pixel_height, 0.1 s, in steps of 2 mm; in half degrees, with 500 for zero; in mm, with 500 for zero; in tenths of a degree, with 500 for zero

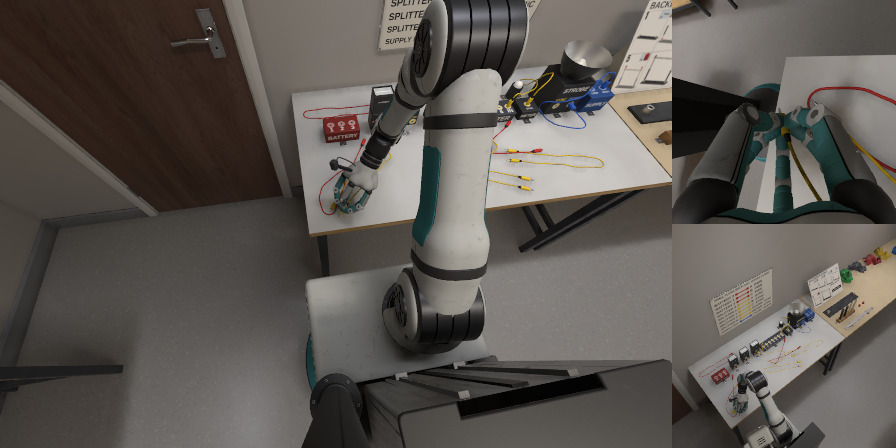R 27 726 415, -43 75 -50, 48 66 57, 7, tips 0 -11 142, 10 -3 141, 9 8 143, -8 9 143, -9 -4 142. Base. Camera 1539, 0 90 45, 100 0 0

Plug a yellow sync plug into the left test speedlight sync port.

R344207407500500500499t500514490i477507481m482480480r517480480l522510482 B500500500
